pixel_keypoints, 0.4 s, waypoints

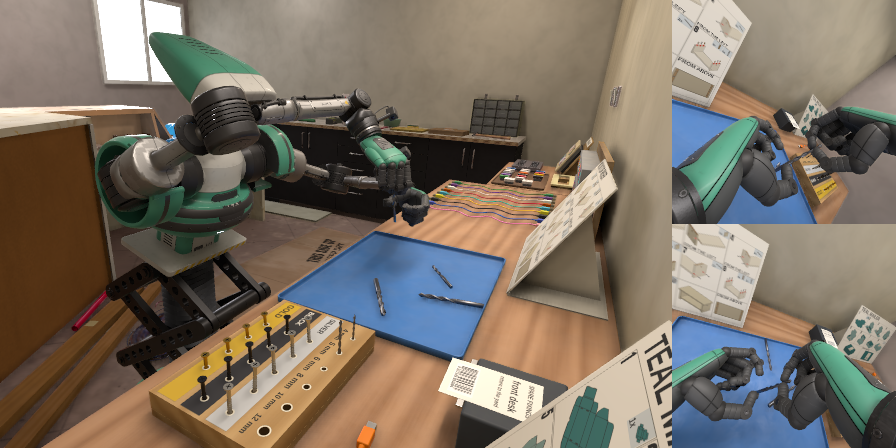R 129 -62 917, 7 94 34, 60 23 -76, 0, tips 18 36 106, 20 52 108, 6 44 67, -10 41 59, -21 41 54. L 142 -35 944, -64 32 -70, -77 -23 59, 13, tips 18 -27 106, 17 -67 108, 6 -43 74, -10 -40 66, -21 -39 59. Base. Camera 426, 4 -95 -32

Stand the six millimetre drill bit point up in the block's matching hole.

R542348317540441340546445337t501503499i500497498m500500500r500500500l501500500 L604454496567484528580495524t500500500i500500500m500500500r500500499l500499500 B500500500
